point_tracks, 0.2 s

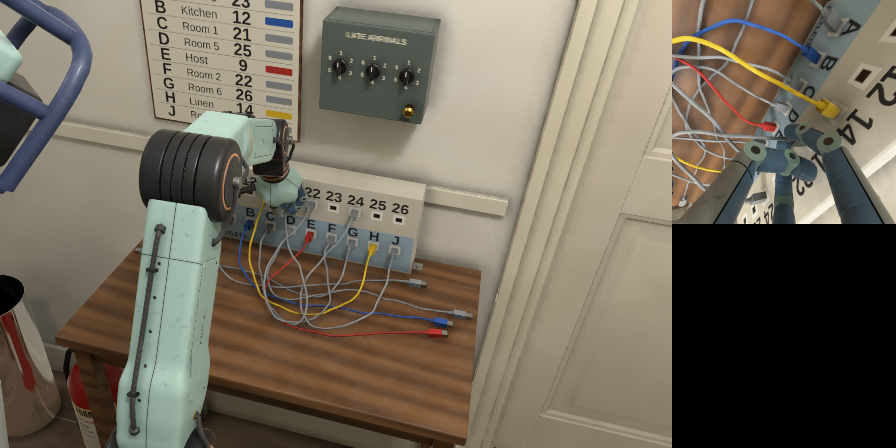R -107 -29 1261, 7 48 87, 25 -86 45, 16, tips 0 26 111, 9 3 147, -11 6 148. Base. Camera 843, 6 -82 -57
0: (275.9, 178.7, 1.156)
1: (282.3, 216.6, 1.253)
2: (287.2, 202.4, 1.269)
3: (0.000, 0.026, 0.111)
4: (0.009, 0.003, 0.147)
5: (-0.011, 0.006, 0.148)
base: (0.000, 0.000, 0.000)

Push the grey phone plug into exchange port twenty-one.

0: (275.8, 178.7, 1.155)
1: (283.3, 213.4, 1.256)
2: (286.0, 205.5, 1.265)
4: (-0.001, 0.002, 0.143)
5: (0.000, 0.001, 0.143)
